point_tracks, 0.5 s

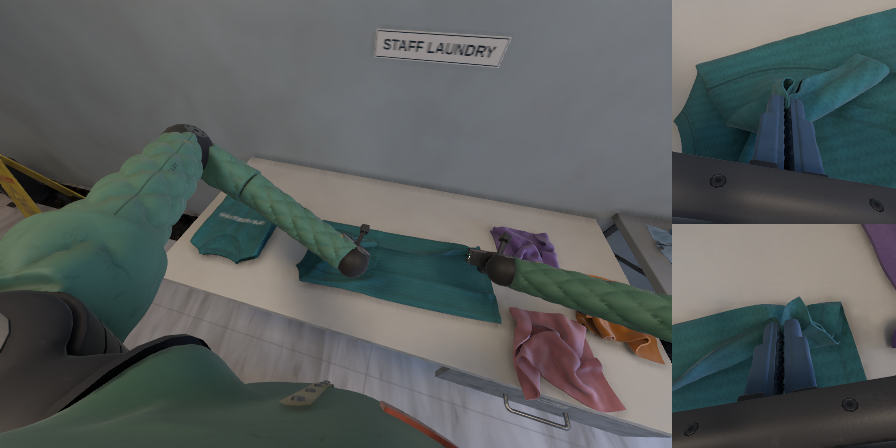R 504 102 875, 18 -12 98, 97 18 -16, 4. L 58 62 871, 6 -20 98, 78 62 8, 3. Base. Head 16 49. Camera 1587, 0 -65 -76
0: (489.1, 260.4, 0.758)
1: (471.2, 250.6, 0.877)
2: (478.1, 251.9, 0.873)
10: (351.4, 250.6, 0.753)
11: (353.7, 242.2, 0.872)
12: (348.7, 238.2, 0.870)
base: (0.000, 0.000, 0.000)
head: (0.285, 0.858)

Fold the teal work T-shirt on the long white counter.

0: (487.4, 269.8, 0.760)
1: (470.6, 256.5, 0.877)
2: (476.7, 257.6, 0.874)
10: (347.4, 269.3, 0.766)
11: (350.4, 256.2, 0.883)
12: (345.8, 252.6, 0.880)
base: (0.000, 0.000, -0.001)
